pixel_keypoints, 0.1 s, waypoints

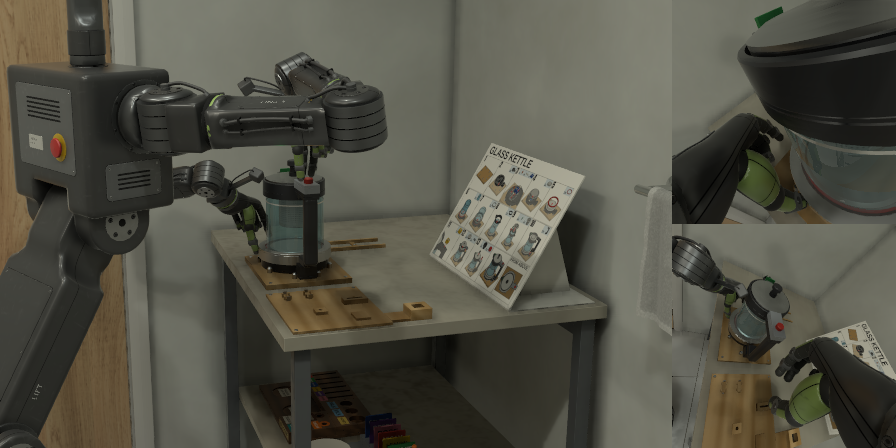R -62 -101 1872, -1 97 24, 24 -23 94, 27, tips 15 26 124, 23 68 125, 6 68 125, -10 40 66, -22 39 59. L -169 37 2223, 34 90 28, -23 37 -90, 53, tips 14 0 124, 15 -94 125, 6 -44 74, -10 -40 66, -21 -39 60. Base. Camera 623, 0 -97 -24

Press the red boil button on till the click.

R467328500465424502471418499t500500500i500501500m500500500r500500499l501500499 L404452500419531501427514498t505497501m500500499r500500500l500500499 B500500500
